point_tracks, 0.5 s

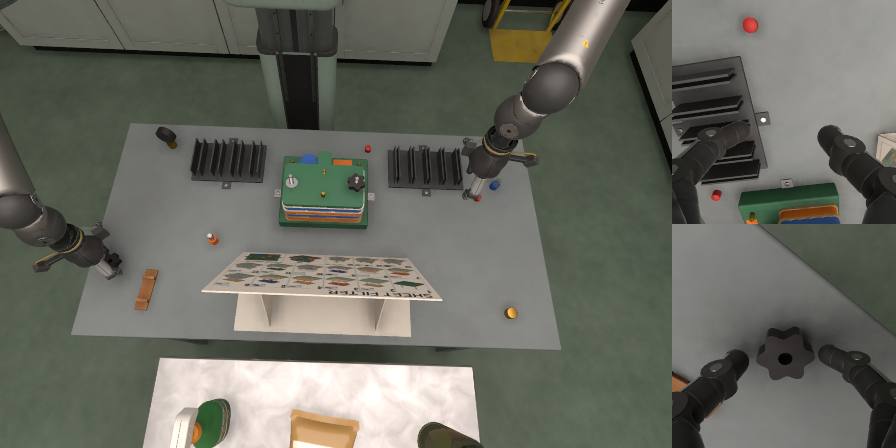R -554 89 898, -3 36 93, -62 -73 27, 52, tips 0 -36 145, 23 103 129, 0 34 146, -23 101 131. L 311 -100 856, -2 37 93, -25 90 -36, 51, tips 0 35 145, 23 -103 129, 0 -33 146, -23 -102 130. Base. Camera 906, 3 -37 -93
0: (78.1, 244.1, 0.786)
1: (115.6, 270.7, 0.888)
2: (102.1, 248.3, 0.908)
3: (0.000, -0.036, 0.145)
4: (0.023, 0.103, 0.129)
5: (0.000, 0.034, 0.146)
6: (-0.023, 0.101, 0.131)
10: (489.8, 152.0, 0.745)
11: (466.6, 193.4, 0.844)
12: (470.2, 167.5, 0.869)
13: (0.000, 0.035, 0.145)
14: (0.023, -0.103, 0.129)
15: (0.000, -0.033, 0.146)
16: (-0.023, -0.102, 0.130)
base: (0.000, 0.000, 0.000)

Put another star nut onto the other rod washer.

0: (79.1, 244.4, 0.790)
1: (116.0, 270.4, 0.892)
2: (103.2, 249.1, 0.911)
3: (0.000, -0.033, 0.145)
5: (0.000, 0.031, 0.146)
6: (-0.023, 0.103, 0.129)
10: (489.8, 151.9, 0.745)
11: (466.6, 193.4, 0.843)
12: (470.2, 167.3, 0.869)
14: (0.023, -0.102, 0.129)
15: (0.000, -0.034, 0.146)
16: (-0.023, -0.102, 0.129)
